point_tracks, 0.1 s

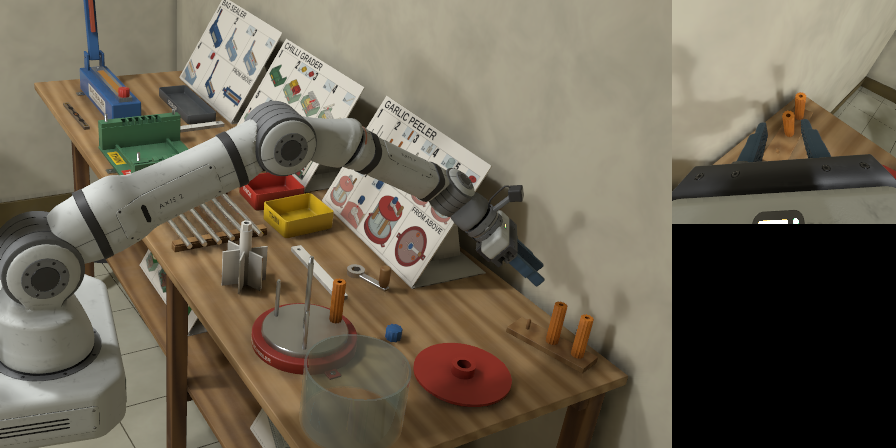R 372 88 1574, 74 65 18, -18 44 -88, 45. Camera 933, 9 -88 -47
0: (489.4, 228.4, 1.553)
1: (534.4, 262.0, 1.603)
2: (535.4, 279.1, 1.546)

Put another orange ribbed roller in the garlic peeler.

0: (494.3, 234.8, 1.556)
1: (539.3, 267.5, 1.607)
2: (540.8, 284.9, 1.549)
